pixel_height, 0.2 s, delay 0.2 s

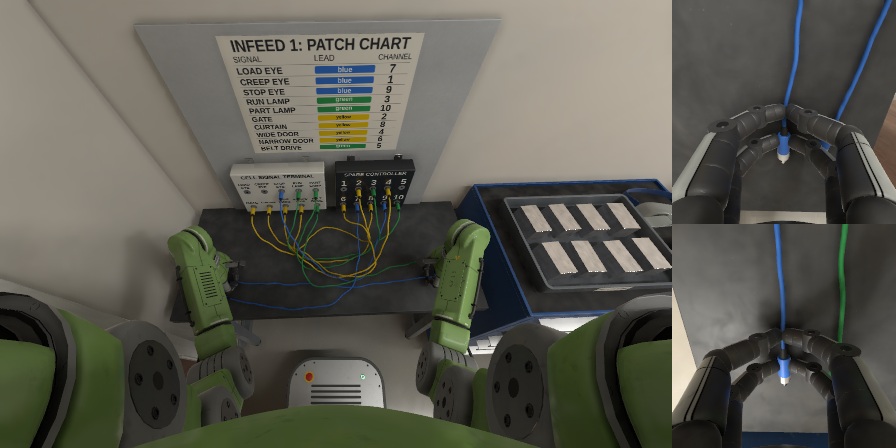R 315 793 307, -2 100 0, -10 0 100, 0, tips 18 -8 143, 18 6 142, -18 11 144, -18 -12 144. L -342 793 289, 2 100 0, 5 0 -100, 0, tips 18 7 143, 18 -6 143, -18 -11 144, -18 12 144. Base. Head 0 57. Camera 805, 0 84 54, 100 0 0

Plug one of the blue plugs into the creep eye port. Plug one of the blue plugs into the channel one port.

R433273028500500499500t500521487i500470479m500464476r500537476 L228279025499501500500t500478486i500531478m500538476r500461475 B500500500
